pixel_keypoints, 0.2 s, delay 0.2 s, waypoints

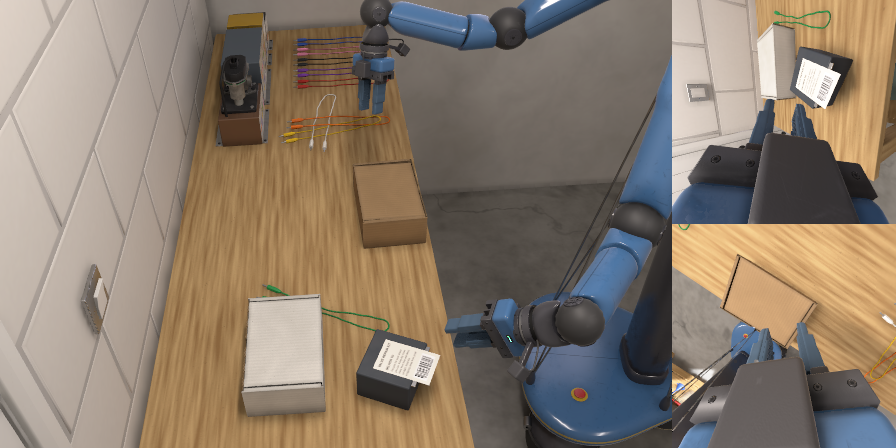R 85 -285 1694, -4 91 42, -69 -32 64, 34. L 218 196 1250, -77 18 61, 50 76 42, 26. Base. Camera 2056, -5 -74 -67

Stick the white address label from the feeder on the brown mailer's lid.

R536273517 L678675523623695522613669522 B500500500
